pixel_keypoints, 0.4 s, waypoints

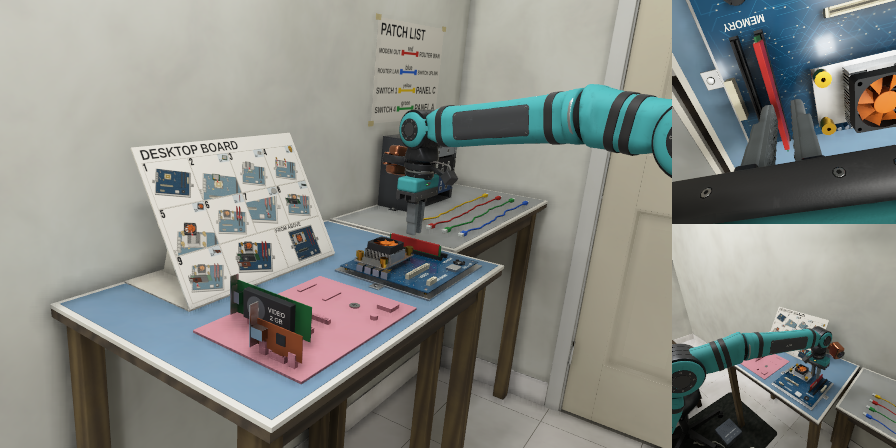R 178 10 1264, -5 96 27, -59 19 -78, 15. Base. Camera 1225, 6 -96 -28

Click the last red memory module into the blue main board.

R545428392 B500500500
